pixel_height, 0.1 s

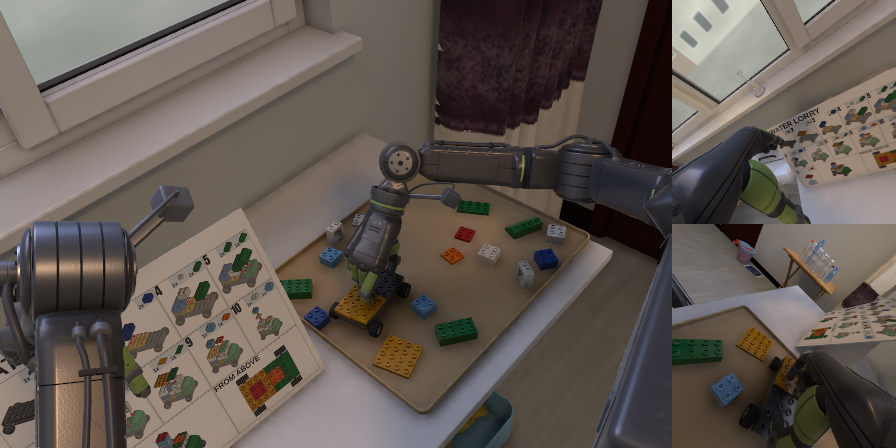R 5 788 689, 1 100 -1, -54 0 -84, 33, tips 15 14 109, 15 80 111, 6 43 74, -10 40 66, -21 39 59. L -278 469 339, 0 100 0, 84 0 -54, 96, tips 15 12 123, 21 -106 124, 4 -106 125, -13 -107 122, -28 -104 102. Base. Camera 835, -6 67 74, 100 9 0

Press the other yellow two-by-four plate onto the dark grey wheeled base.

R380287050500500500501t499501500i500500500m500500500r500500500l500500499 L097359366500500500500 B500500500
